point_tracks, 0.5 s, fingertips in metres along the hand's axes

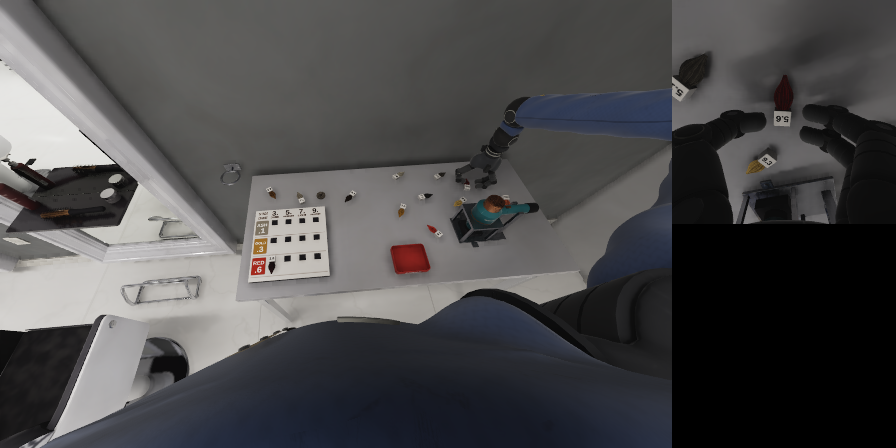R 616 -186 1051, 1 51 86, 97 20 -13, 41, tips 0 -33 159, 15 31 160, -15 31 160. Base. Head -9 59. Camera 1660, -1 -51 -86
0: (482.9, 163.5, 0.948)
1: (461.6, 181.4, 1.055)
2: (475.4, 183.8, 1.047)
3 thumb: (0.000, -0.033, 0.159)
4 index: (0.015, 0.031, 0.160)
5 middle: (-0.015, 0.031, 0.160)
base: (0.000, 0.000, 0.000)
head: (-0.150, 1.027)

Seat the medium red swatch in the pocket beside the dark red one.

0: (482.5, 163.9, 0.948)
1: (461.3, 181.7, 1.055)
2: (475.1, 184.1, 1.048)
3 thumb: (0.000, -0.034, 0.159)
base: (0.000, 0.000, 0.001)
head: (-0.148, 1.024)
